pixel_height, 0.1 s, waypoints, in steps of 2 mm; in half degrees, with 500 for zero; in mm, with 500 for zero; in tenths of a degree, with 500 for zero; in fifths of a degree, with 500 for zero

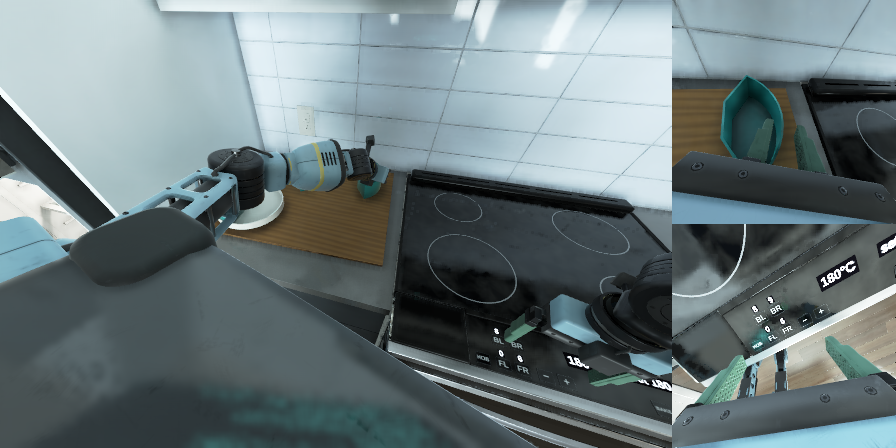R 364 422 112, 0 100 0, 85 0 -53, 110. L 153 435 682, 46 57 68, 83 -1 -56, 31. Base. Head 32 45. Camera 1437, 0 71 71, 100 0 0

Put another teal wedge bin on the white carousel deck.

R551354508500500500500 L378179487500500500500 B501500500 E500500
